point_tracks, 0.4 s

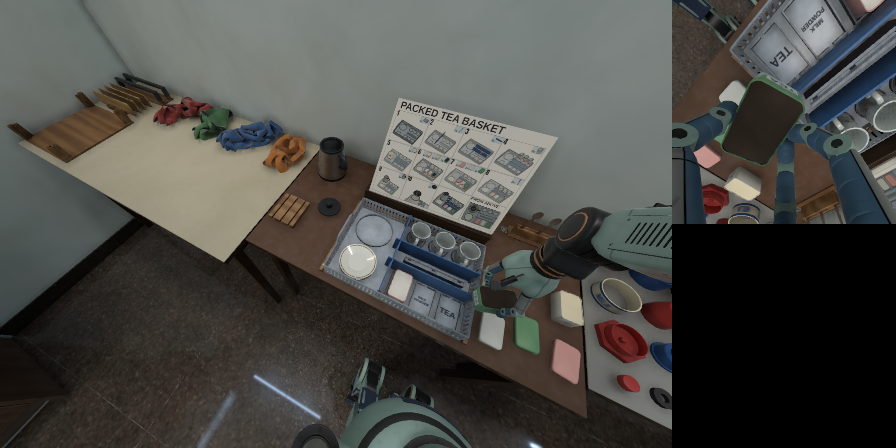R 390 155 541, 1 53 85, 19 -83 52, 37, tips 0 -58 148, 9 7 148, -8 7 147. Base. Head 28 58. Camera 698, 0 -53 -85
0: (533.4, 269.2, 0.440)
1: (498.8, 298.9, 0.526)
2: (494.3, 275.6, 0.556)
3: (0.000, -0.058, 0.148)
4: (0.009, 0.007, 0.148)
5: (-0.008, 0.007, 0.147)
base: (0.000, 0.000, 0.000)
head: (0.495, 1.007)

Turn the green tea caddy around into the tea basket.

0: (511.1, 274.5, 0.443)
1: (484.8, 299.7, 0.534)
2: (472.2, 283.3, 0.555)
3: (0.000, -0.048, 0.149)
4: (0.007, 0.000, 0.145)
5: (-0.006, 0.000, 0.145)
